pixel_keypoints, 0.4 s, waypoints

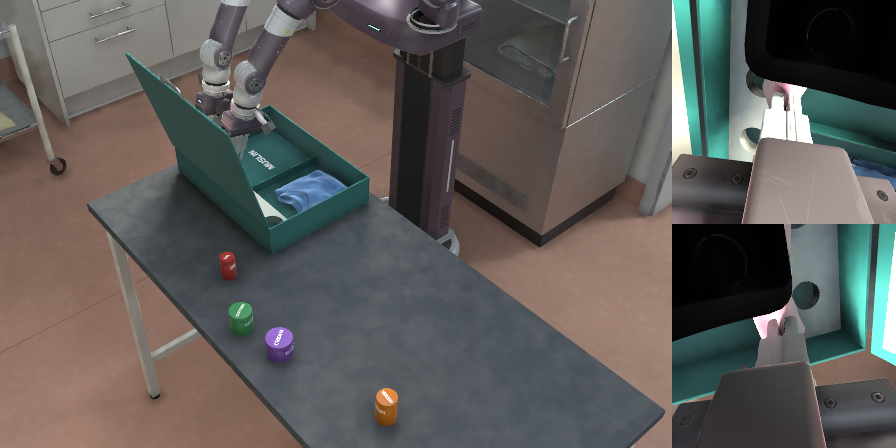R -320 -232 2091, -9 87 49, -76 26 -59, 4. L -256 -182 2031, -23 76 61, 76 -25 60, 4. Base. Camera 1317, 0 -75 -66

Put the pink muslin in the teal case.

R398314525408370529403373533 L425344526429395531423399534 B500500500
